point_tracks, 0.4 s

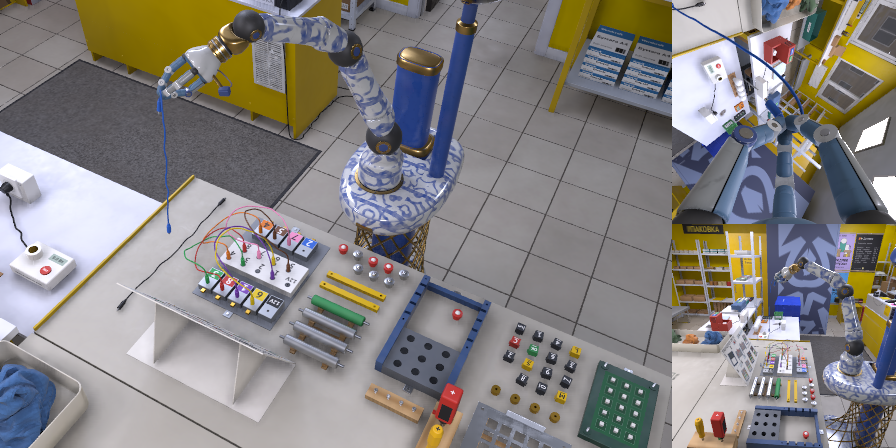R -402 -309 1528, -79 61 6, -42 -47 -78, 0, tips 0 -4 147, 7 4 148, -6 5 148. Base. Camera 2382, 4 -69 -72
0: (204.1, 60.3, 1.521)
1: (167.0, 94.6, 1.536)
2: (161.7, 89.3, 1.520)
3: (0.000, -0.004, 0.147)
4: (0.007, 0.004, 0.148)
5: (-0.006, 0.005, 0.148)
base: (0.000, 0.000, 0.000)

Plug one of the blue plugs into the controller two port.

0: (195.0, 48.4, 1.582)
1: (160.2, 80.7, 1.609)
2: (152.8, 72.3, 1.595)
3: (0.000, 0.009, 0.140)
4: (-0.010, -0.006, 0.137)
5: (0.012, -0.007, 0.136)
